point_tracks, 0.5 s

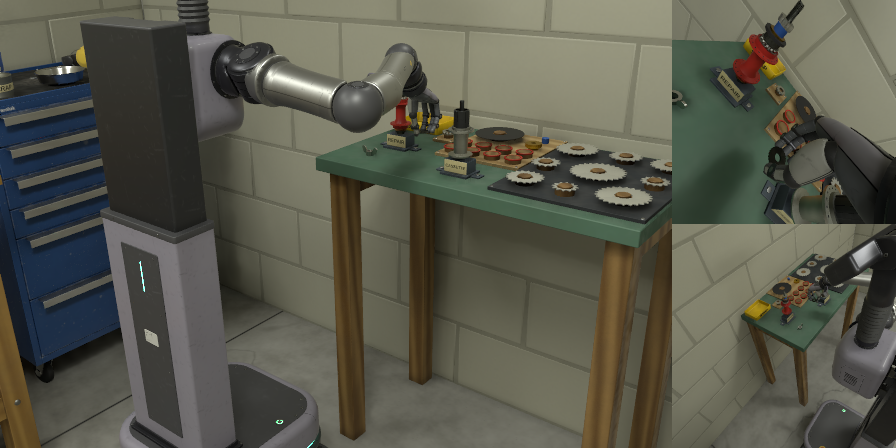R 198 -220 1680, 4 92 38, 65 -31 69, 22, tips 13 22 105, 18 57 105, 3 57 105, -11 52 102. Base. Camera 1390, -3 -92 -38
0: (420.7, 76.8, 1.634)
1: (415.0, 130.4, 1.666)
2: (425.3, 126.5, 1.695)
3: (0.013, 0.022, 0.105)
4: (0.018, 0.057, 0.105)
5: (0.003, 0.057, 0.105)
6: (-0.011, 0.052, 0.102)
base: (0.000, 0.000, 0.000)

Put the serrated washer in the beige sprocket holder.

0: (421.4, 109.2, 1.657)
1: (417.7, 160.7, 1.694)
2: (424.2, 157.8, 1.713)
3: (0.013, 0.029, 0.103)
4: (0.018, 0.054, 0.104)
5: (0.003, 0.054, 0.104)
